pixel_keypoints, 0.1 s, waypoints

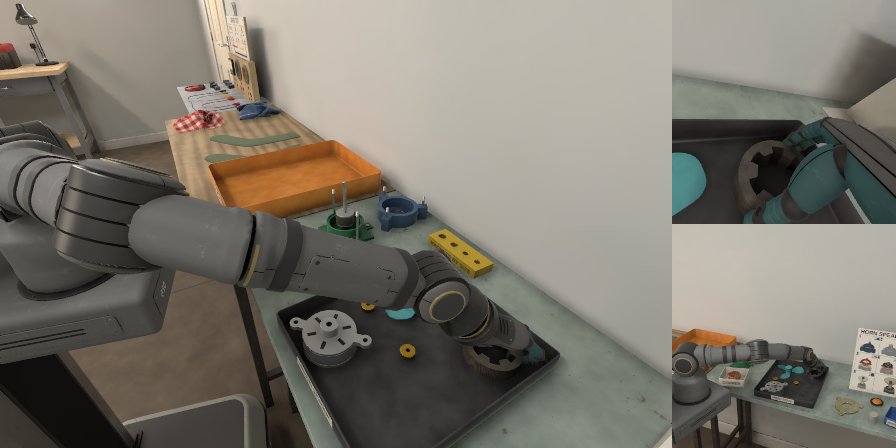R 236 184 508, 12 59 80, 96 13 -24, 75, tips 13 -4 104, 17 84 105, 3 84 105. Camera 467, -3 -83 -55

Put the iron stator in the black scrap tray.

R680634495621669497691689496t500499500i500502500m500502500
